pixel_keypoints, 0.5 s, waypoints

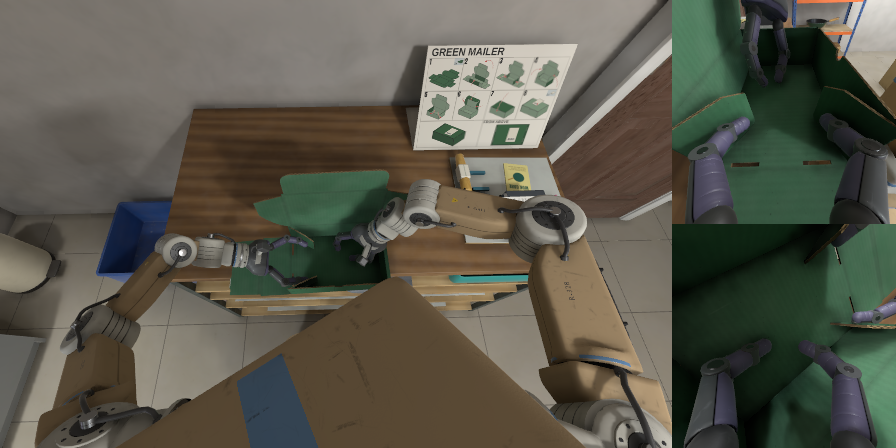R 29 79 828, -47 40 79, -79 -59 -17, 31, tips 0 -23 145, 0 25 146. L -88 99 804, 90 14 41, 6 90 -44, 83, tips 0 50 146, 0 -49 147. Base. Camera 810, 0 -42 -91

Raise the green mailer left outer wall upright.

R534522517520555518499533513t500476505i500500500 L375587456428609467422548471t500500500i500499500 B500500500
